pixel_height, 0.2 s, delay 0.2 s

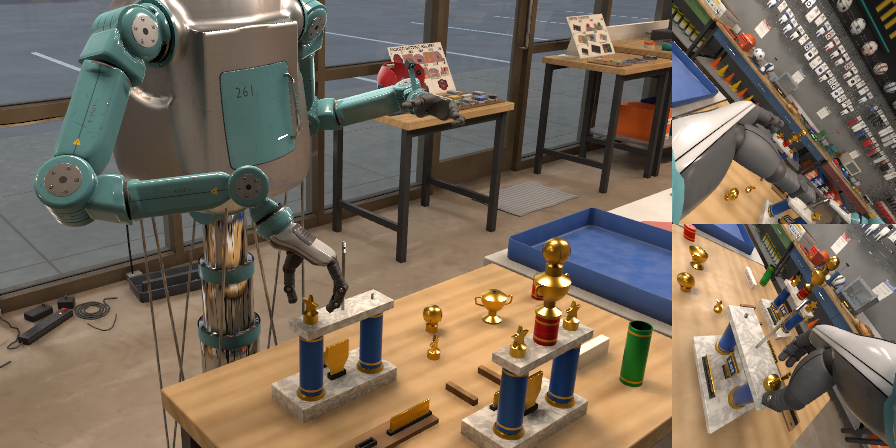R -32 567 1107, 0 100 0, 96 0 -27, 54, tips 15 11 124, 22 80 126, 4 80 125. L 212 352 1590, -37 -4 -93, -92 -14 37, 96, tips 15 12 123, 21 -106 124, 4 -106 125. Base. Camera 781, 0 36 93, 100 -1 0

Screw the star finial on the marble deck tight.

R310299213501457500498t500502500i500500500m500500500 L430111429 B500500500
